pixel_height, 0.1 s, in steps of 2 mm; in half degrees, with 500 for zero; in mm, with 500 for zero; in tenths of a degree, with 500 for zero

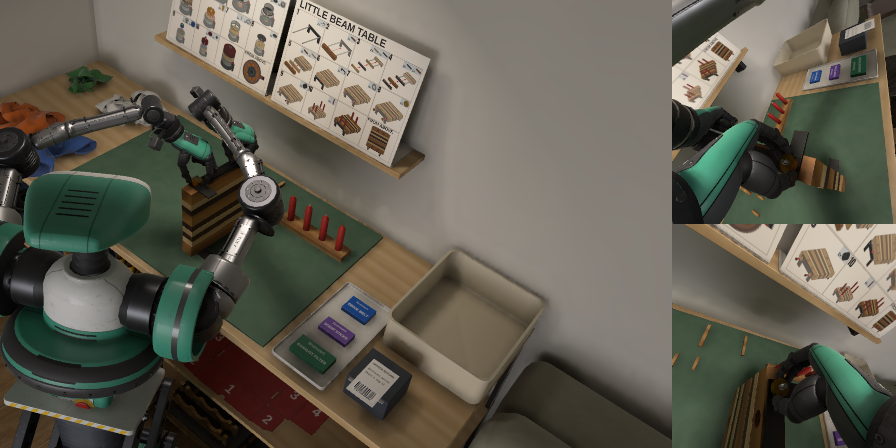R -112 1148 1498, 0 100 1, 87 0 50, 22, tips 13 28 124, 24 65 125, 6 65 125, -10 42 57, -22 41 51. L -207 1148 1383, 0 100 0, -100 0 -7, 22, tips 16 -28 124, 24 -65 125, 6 -65 125, -10 -41 57, -22 -41 52. Base. Camera 2232, 9 67 74, 99 -14 0

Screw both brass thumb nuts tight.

R238155542499461500502t500500500i500502500m500501499r500500500l500500500 L196178542499460501502t499502500i500500500m500498500r500500500l500501501 B500500500
